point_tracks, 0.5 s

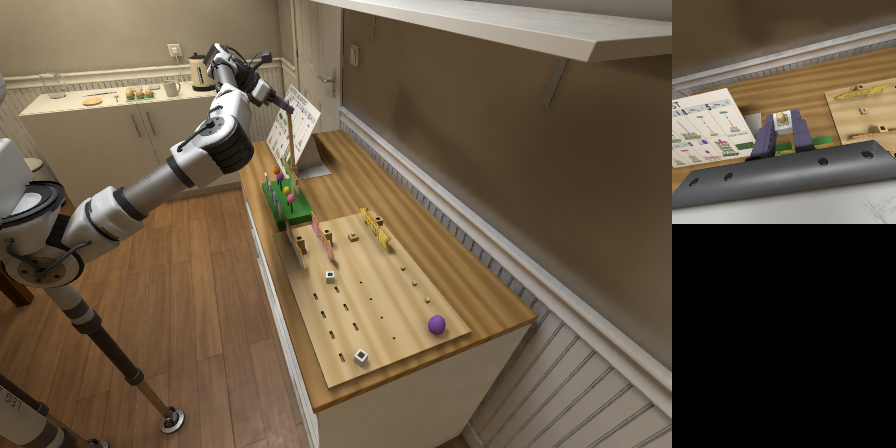R -146 -355 976, 71 32 62, 38 57 -73, 21. Base. Camera 1498, 1 -78 -62
0: (252.9, 83.6, 0.901)
1: (285.4, 104.9, 0.991)
2: (289.0, 109.0, 0.961)
base: (0.000, 0.000, 0.000)

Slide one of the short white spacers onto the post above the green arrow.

0: (258.9, 122.6, 0.971)
1: (289.5, 140.6, 1.053)
2: (291.2, 143.0, 1.038)
